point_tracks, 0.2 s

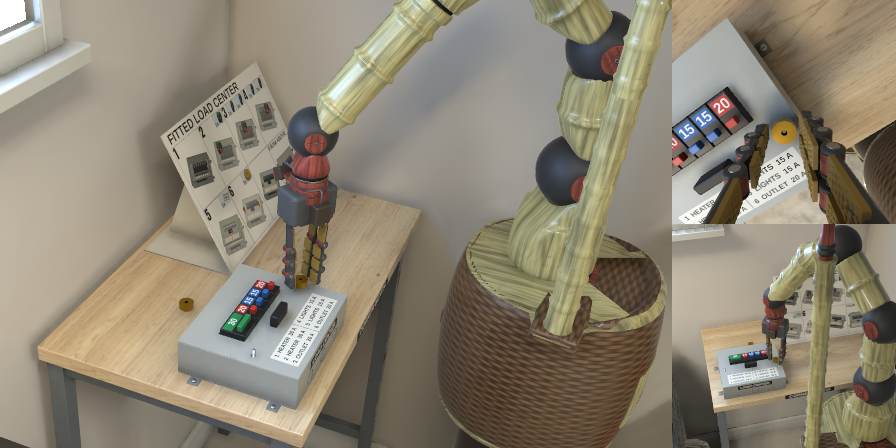R -62 87 1495, -9 84 53, 78 -27 56, 32. Camera 975, 10 -84 -53
0: (305.0, 214.7, 1.431)
1: (288.0, 276.6, 1.480)
2: (311.8, 267.6, 1.510)

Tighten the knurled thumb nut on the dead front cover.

0: (304.5, 217.3, 1.433)
1: (289.8, 280.5, 1.480)
2: (309.3, 268.5, 1.515)
